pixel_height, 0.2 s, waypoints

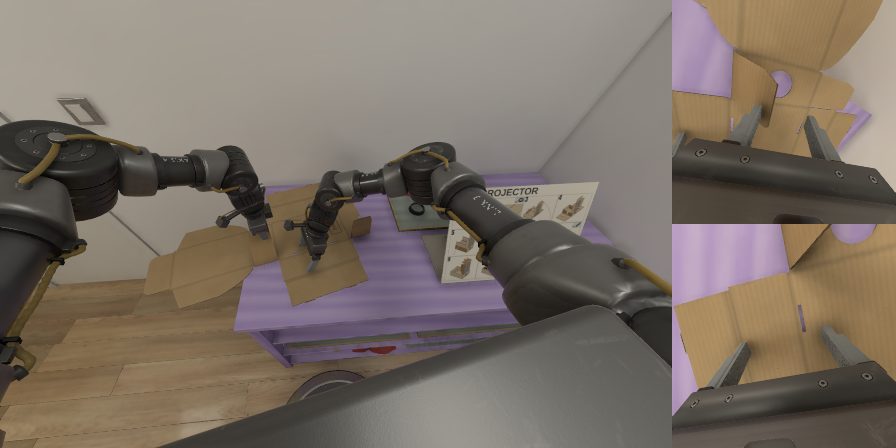R -103 653 411, -33 94 -12, -35 0 94, 99. L -242 567 463, -10 96 26, -35 -28 90, 60. Base. Head -15 50. Camera 671, 0 76 65, 100 0 0

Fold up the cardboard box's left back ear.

R306256008500500499501 L262226070502500501500 B500500500 E501499
